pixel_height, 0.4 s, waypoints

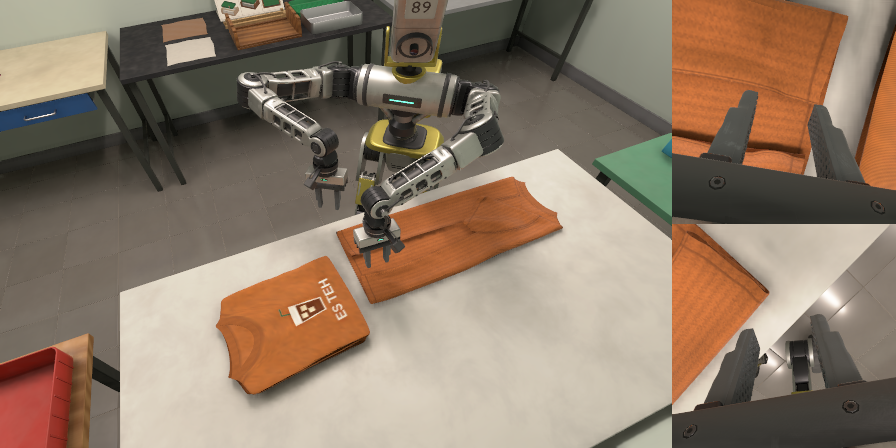R -53 791 721, 1 99 -13, -97 4 24, 42. L 79 823 538, 4 99 -11, -95 1 -31, 42. Base. Camera 912, -3 78 63, 100 4 0

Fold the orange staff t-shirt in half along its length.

R343215099495446504500 L377270090495494499500 B500500500
